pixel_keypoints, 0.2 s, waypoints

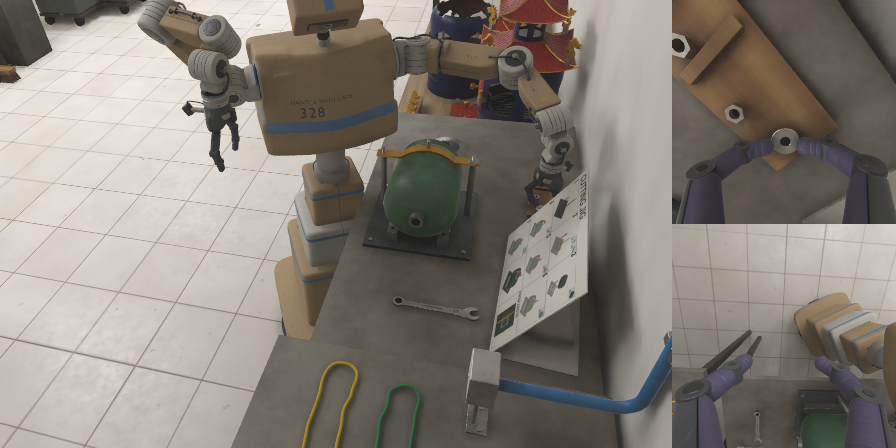R -265 -169 1335, 4 73 68, 25 -67 70, 69, tips 0 -44 146, 0 43 147. L 604 -43 1603, 6 75 66, 54 53 -66, 22, tips 0 21 130, 0 -17 130. Base. Camera 1066, -6 -75 -65

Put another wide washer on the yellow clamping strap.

R383333500384413498400380502t500500500i500500500 L712417490708470493700463487t500496498i500504498
